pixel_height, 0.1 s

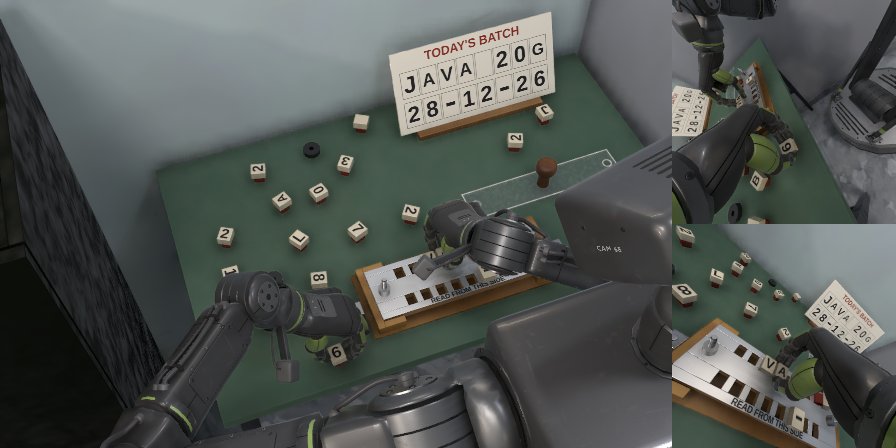R 112 1083 719, -5 99 11, -35 -12 93, 20, tips 15 28 124, 24 64 125, 6 63 125, -10 42 56, -22 42 51. L -52 1094 558, 0 100 1, -94 0 -33, 20, tips 15 -28 125, 24 -63 125, 7 -63 126, -10 -41 66, -21 -39 59. Base. Camera 1130, -4 81 58, 100 5 0

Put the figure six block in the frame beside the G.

R441251046500500500486t501511497i499494498m500495498r500500501l500500500 L336351035500500500484t500491497i499502499m499504498r500500498l500500499 B500500500
